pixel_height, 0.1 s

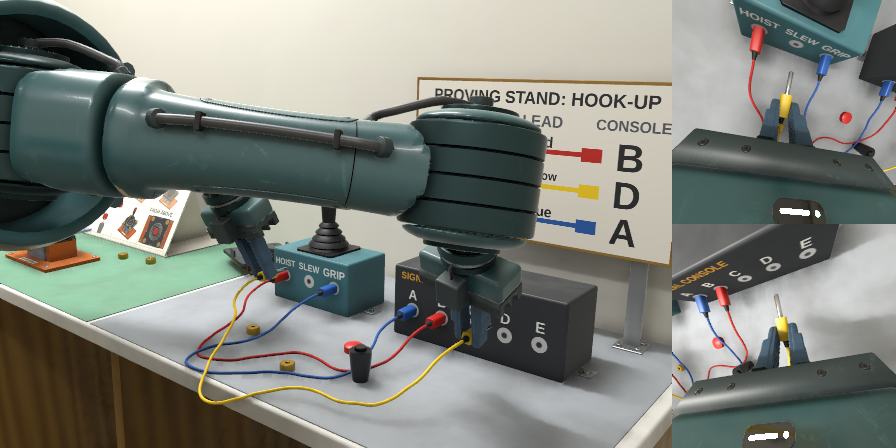R 168 326 816, 14 90 40, 73 18 -66, 14. L -112 320 1056, 36 91 19, 77 -17 -62, 14. Base. Camera 406, 0 23 97, 100 0 0

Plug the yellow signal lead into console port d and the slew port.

R475341062501498500493 L272279067499504499493
